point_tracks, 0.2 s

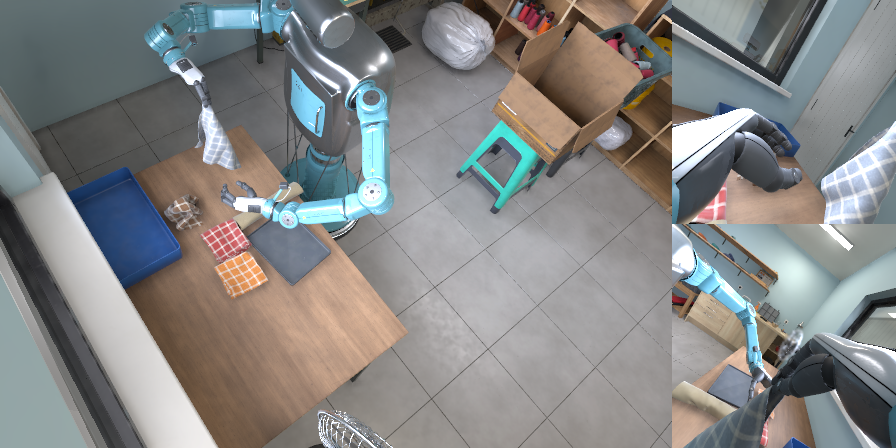R -393 -373 1447, 26 71 65, 55 44 -71, 0, tips 12 41 125, 20 48 125, 4 51 126. L -336 -123 1542, -58 -62 52, 81 -35 48, 30, tips 15 -24 124, 21 -69 126, 4 -69 125. Base. Camera 1505, 13 -48 -87
0: (187.8, 64.1, 1.369)
1: (205.0, 99.8, 1.454)
2: (207.3, 101.5, 1.440)
3: (0.012, 0.041, 0.125)
4: (0.020, 0.048, 0.125)
5: (0.004, 0.051, 0.126)
10: (249.6, 207.5, 1.479)
11: (238.6, 182.7, 1.554)
12: (224.5, 187.6, 1.530)
13: (0.015, -0.024, 0.124)
14: (0.021, -0.069, 0.126)
15: (0.004, -0.069, 0.125)
base: (0.000, 0.000, 0.000)

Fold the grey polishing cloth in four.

0: (188.0, 65.6, 1.363)
1: (205.7, 99.5, 1.455)
2: (209.0, 101.1, 1.443)
3: (0.018, 0.066, 0.116)
4: (0.019, 0.034, 0.118)
5: (0.005, 0.043, 0.122)
10: (249.7, 207.4, 1.478)
11: (238.6, 182.7, 1.553)
12: (224.5, 187.5, 1.529)
